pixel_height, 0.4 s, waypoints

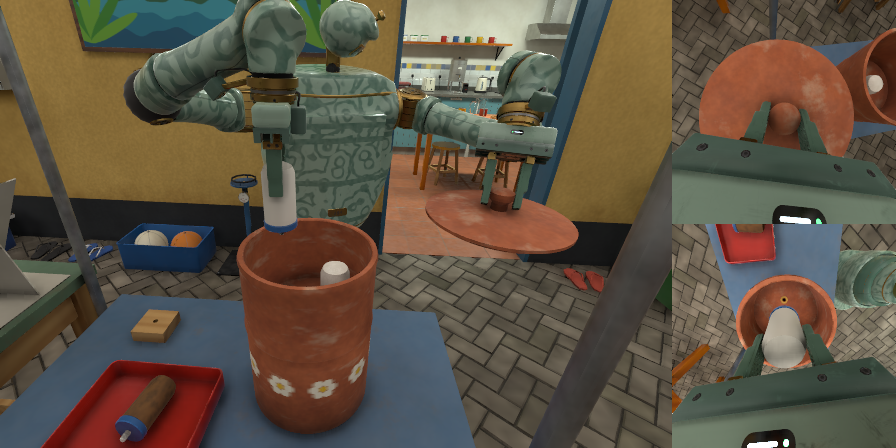R -87 176 499, -1 100 1, -7 -1 100, 51. L 278 204 516, -20 87 -45, -91 0 41, 37. Base. Camera 628, 1 44 90, 100 -2 0

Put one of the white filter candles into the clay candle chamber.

R279248329499523499490 L500197426500500500490 B500500500
